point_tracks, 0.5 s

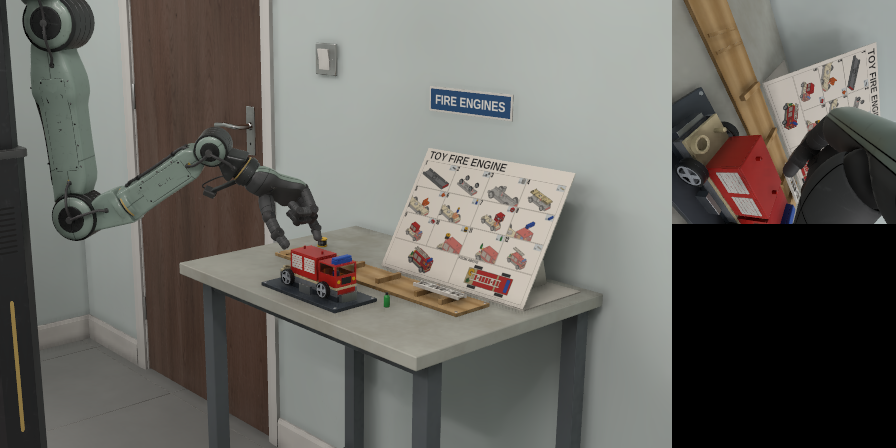R -75 28 2066, 41 87 -26, 76 -17 62, 43, tips 20 13 149, 19 99 150, 8 53 89, -13 48 80. Base. Camera 648, 0 -97 -24
0: (276.7, 187.0, 2.097)
1: (287.4, 239.0, 2.046)
2: (311.0, 233.5, 2.085)
3: (0.020, 0.013, 0.149)
4: (0.019, 0.099, 0.150)
5: (0.008, 0.053, 0.089)
6: (-0.013, 0.048, 0.080)
base: (0.000, 0.000, 0.000)

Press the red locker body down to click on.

0: (272.9, 189.5, 2.092)
1: (283.3, 241.6, 2.041)
2: (307.2, 236.2, 2.080)
6: (-0.013, 0.048, 0.079)
